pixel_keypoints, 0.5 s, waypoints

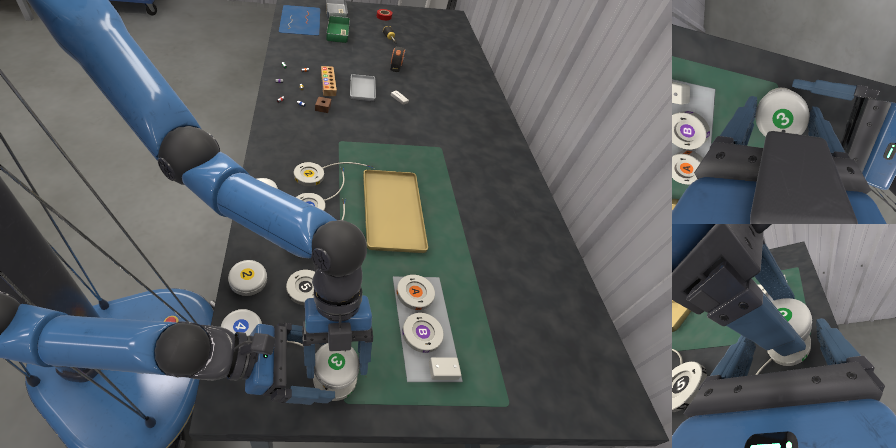R -21 234 691, 89 24 38, 7 76 -64, 87. L 1 226 675, -1 87 50, -100 3 -8, 74. Camera 729, 8 -65 -76

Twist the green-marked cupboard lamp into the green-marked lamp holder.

R415699504484667504487762504 L497623501475717495526700507
